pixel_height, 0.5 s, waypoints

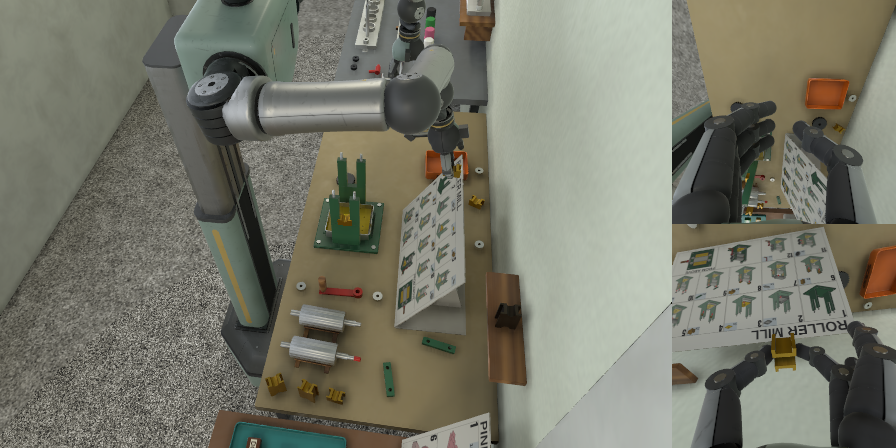R 248 942 918, 25 97 -5, 19 0 98, 19, tips 0 -19 144, 23 77 145, 0 18 146, -23 81 144. L 169 954 1303, 0 100 -1, 99 0 -15, 20, tips 0 20 145, 23 -18 147, 0 -18 147, -23 -18 147. Base. Camera 1277, -4 78 62, 100 5 0

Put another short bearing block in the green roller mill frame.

R451161335500494498485t500515494i500501500m500476489r500500500 L405080323500500500501t500500500i500500500m500500500r500501500 B500500500
